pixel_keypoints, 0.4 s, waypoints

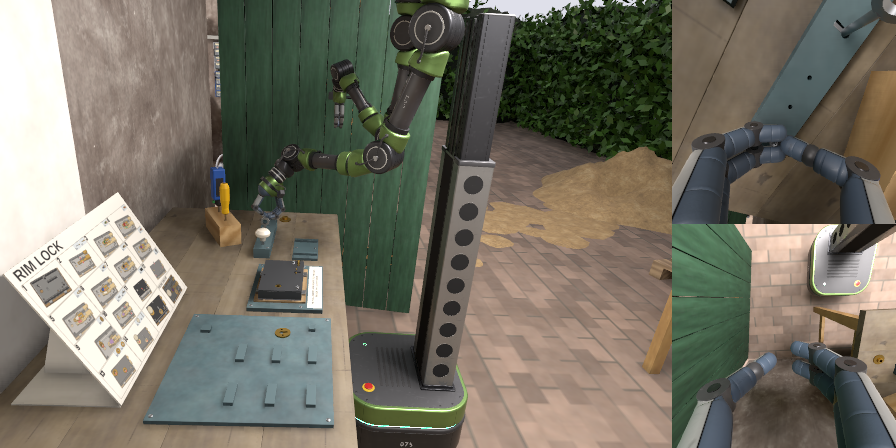R 8 -439 1953, -5 93 37, 7 37 -93, 16, tips 0 -17 146, 12 16 147, -12 16 146. L -244 -19 1581, -18 94 30, -86 0 -52, 0, tips 0 6 129, 12 -6 130, -12 -5 130. Base. Camera 616, 6 -93 -37

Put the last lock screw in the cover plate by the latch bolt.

R502307500501348497501350503t500500500i500500500m500499500 L435432494t500500500i500500500m500500500 B500500500
